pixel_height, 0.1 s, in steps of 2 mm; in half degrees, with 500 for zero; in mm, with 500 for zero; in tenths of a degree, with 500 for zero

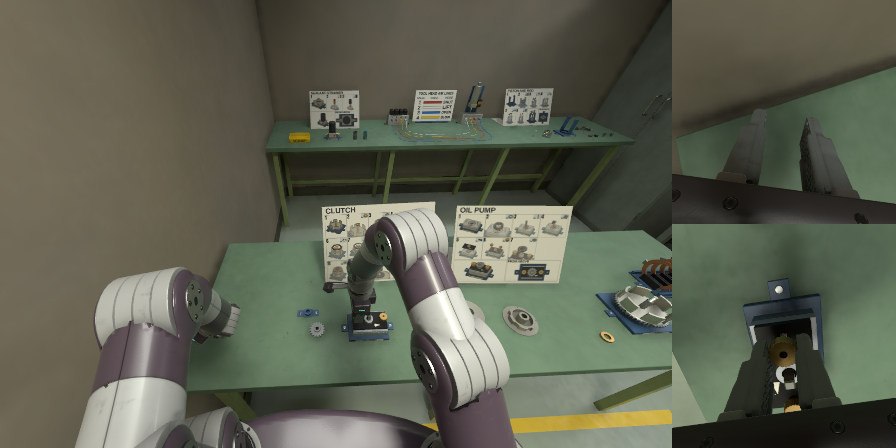R 67 726 402, 1 100 0, -8 0 100, 23. L -389 677 347, -63 70 32, 45 0 89, 32. Base. Camera 1665, 0 66 75, 100 0 0

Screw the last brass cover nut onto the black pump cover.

R356313469500500500492 L197322494500500500500
